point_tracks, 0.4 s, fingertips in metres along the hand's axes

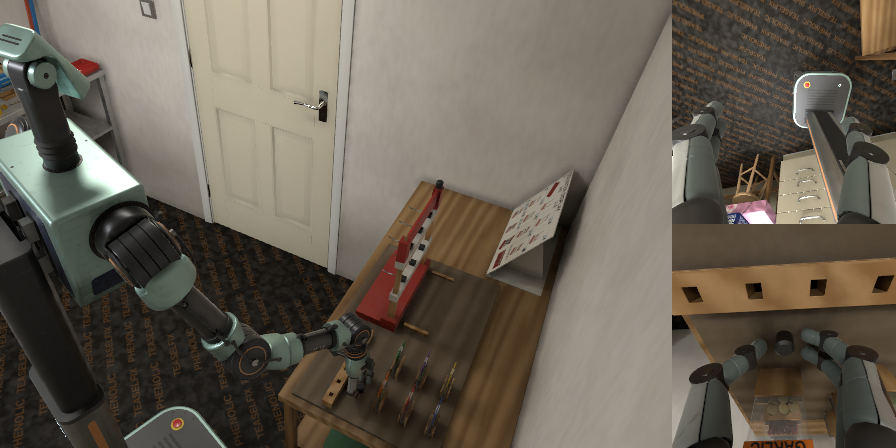R 69 455 1451, 11 80 60, 46 -57 68, 38, tips 0 -28 145, 12 27 146, -12 27 146. L -585 91 1581, -8 73 68, 66 55 -51, 126, tips 0 75 145, 12 -74 147, -12 -74 147. Base. Camera 1329, 5 -75 -66
0: (356.2, 358.0, 1.380)
1: (355.3, 393.6, 1.432)
2: (364.1, 377.4, 1.471)
3 thumb: (0.000, -0.028, 0.145)
4 index: (0.012, 0.027, 0.146)
5 middle: (-0.012, 0.027, 0.146)
10: (135.9, 224.4, 1.499)
11: (154.7, 267.1, 1.544)
12: (131.9, 239.3, 1.618)
13 thumb: (0.000, 0.075, 0.145)
14 index: (0.012, -0.074, 0.147)
15 middle: (-0.012, -0.074, 0.147)
base: (0.000, 0.000, 0.000)

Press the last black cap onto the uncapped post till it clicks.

0: (356.2, 358.0, 1.380)
1: (356.4, 391.7, 1.436)
2: (363.1, 379.2, 1.466)
3 thumb: (0.000, -0.021, 0.145)
4 index: (0.012, 0.020, 0.146)
5 middle: (-0.012, 0.018, 0.146)
10: (136.0, 224.4, 1.499)
11: (154.8, 267.1, 1.544)
12: (132.0, 239.3, 1.618)
